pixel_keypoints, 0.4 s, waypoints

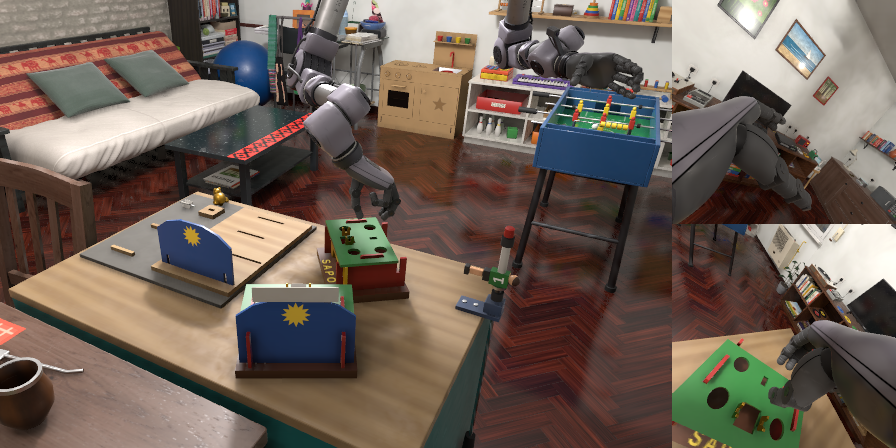R 77 -24 1147, -2 90 44, 99 -5 15, 35, tips 15 21 124, 23 71 125, 5 72 125, -11 40 66, -27 38 59. L 560 -304 1106, -26 59 -76, -94 3 35, 96, tips 15 12 123, 26 -105 124, 5 -106 125, -16 -106 122, -40 -102 103. Base. Camera 1443, 2 -89 -46

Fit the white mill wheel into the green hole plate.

R538403499523483500545481500t500504500i500498500m500497500r500500500l500500500 L760251500t500500500 B498497495
